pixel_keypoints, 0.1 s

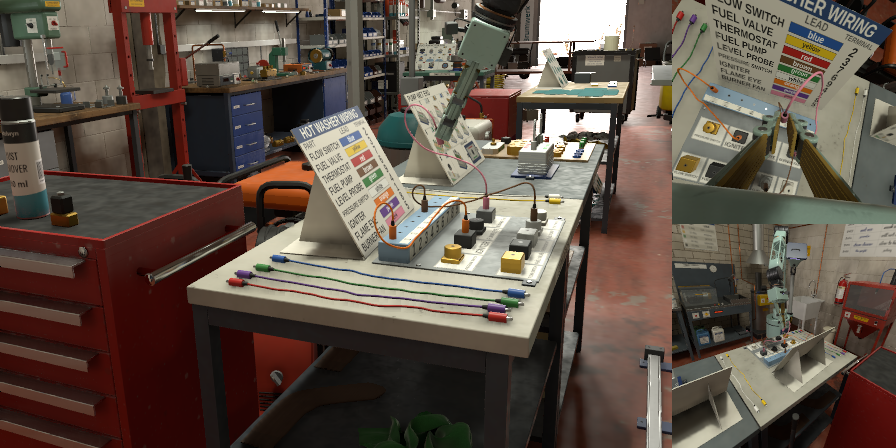R 240 -210 1462, -31 82 48, 23 -43 88, 14. Base. Camera 1315, -3 -96 -28

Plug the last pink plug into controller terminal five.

R626302497597375500599371492 B500500500
